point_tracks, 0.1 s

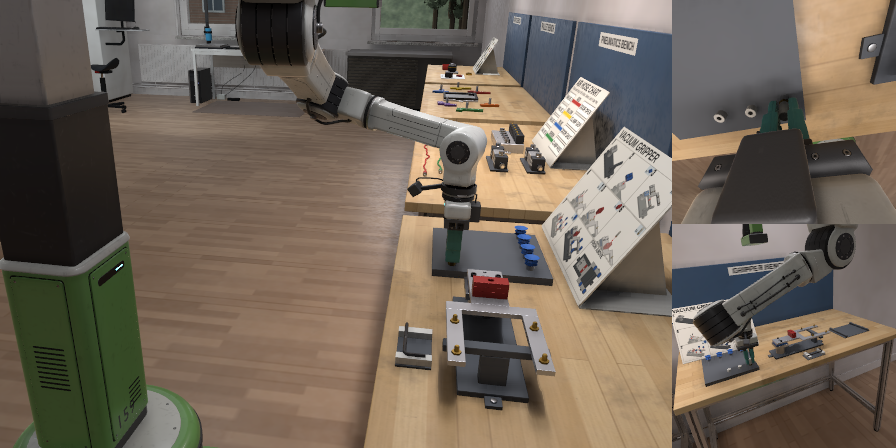R 243 62 1209, -1 93 36, -17 35 -92, 13. Base. Camera 528, 2 -93 -36
0: (456.8, 198.2, 1.166)
1: (451.6, 249.8, 1.224)
2: (451.8, 256.2, 1.193)
base: (0.000, 0.000, 0.000)

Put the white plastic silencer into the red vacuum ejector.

0: (457.0, 196.4, 1.164)
1: (451.9, 249.4, 1.216)
2: (452.0, 253.2, 1.198)
